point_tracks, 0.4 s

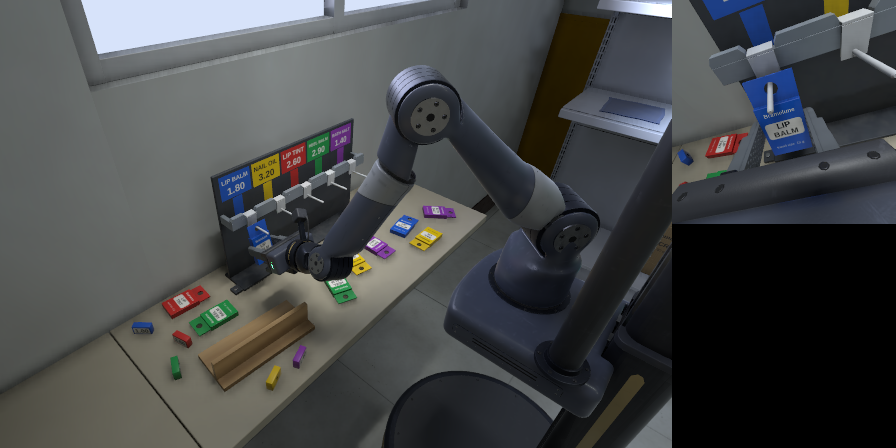R -167 50 947, -70 -11 70, 67 -42 61, 49. Base. Camera 737, 2 -80 -59
0: (295.6, 252.8, 0.862)
1: (250.8, 251.5, 0.926)
2: (274.0, 238.0, 0.968)
base: (0.000, 0.000, 0.000)

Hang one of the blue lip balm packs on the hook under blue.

0: (295.7, 252.9, 0.862)
1: (248.2, 253.1, 0.921)
2: (276.6, 236.7, 0.972)
